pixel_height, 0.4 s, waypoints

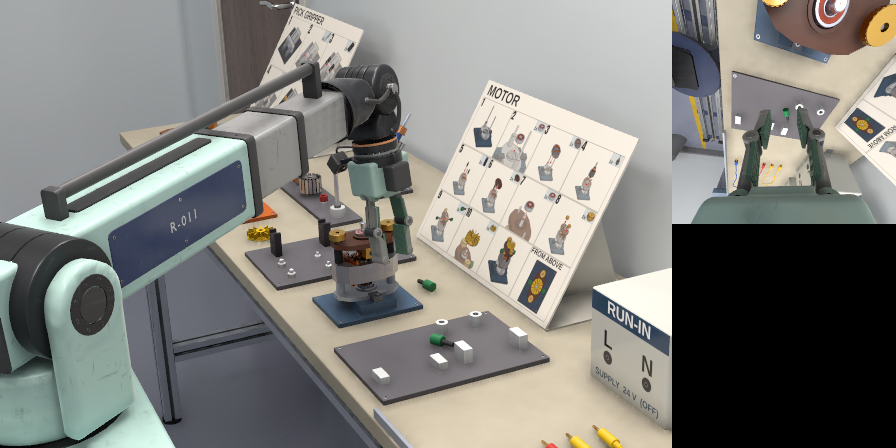R 44 602 1470, 11 99 -10, 75 -2 66, 34. Base. Camera 729, -2 36 93, 100 6 0

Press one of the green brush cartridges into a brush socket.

R419293072489484493500 B500500500
